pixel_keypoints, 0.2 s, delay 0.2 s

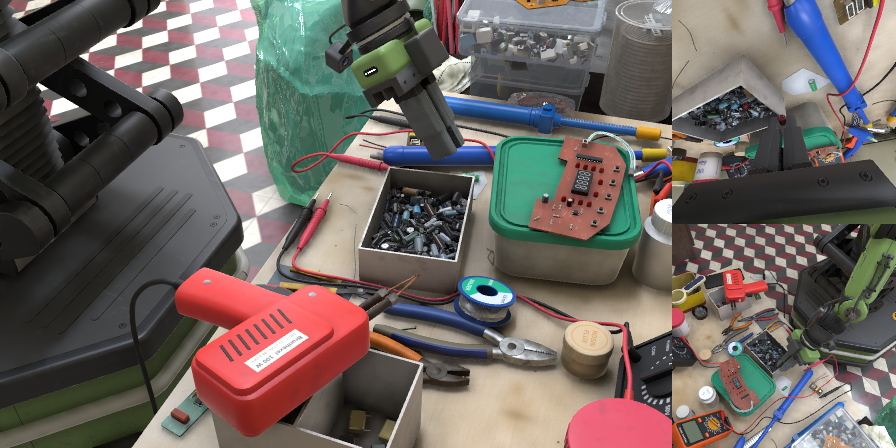R 116 -87 785, 50 83 23, 56 -52 64, 8. Camera 494, -4 -79 -61

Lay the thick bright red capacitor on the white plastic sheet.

R565252523617400530623385529
